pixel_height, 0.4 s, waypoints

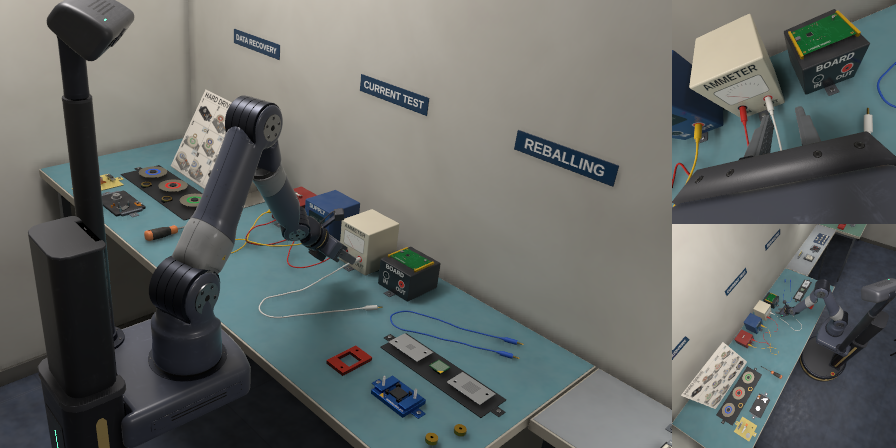R 87 929 1614, 62 64 46, 60 1 -80, 34. Base. Camera 1018, 3 46 89, 100 -6 0

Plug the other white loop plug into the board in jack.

R354284078500547500500 B500500500
